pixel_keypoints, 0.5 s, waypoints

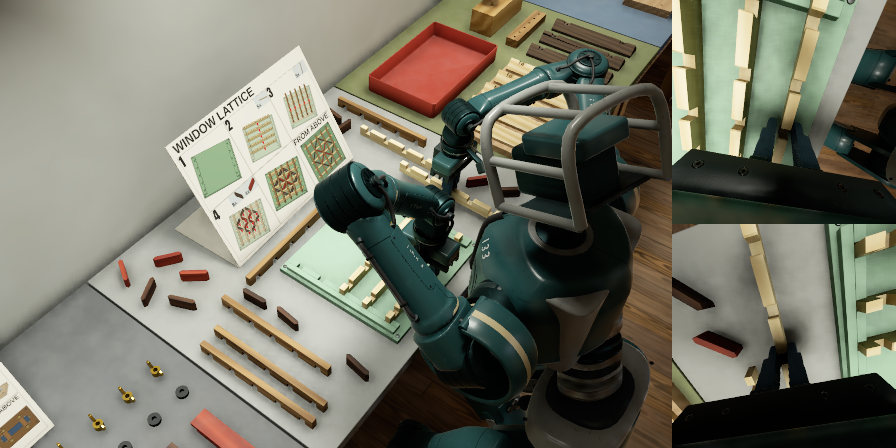R 256 -77 1588, 1 67 74, -64 57 -51, 12. L 182 106 1433, 2 67 74, 79 44 -42, 22. Base. Camera 1161, -1 -67 -74

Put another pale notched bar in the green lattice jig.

R602377471599435470593442476 L589502478594571478574555481 B500500500
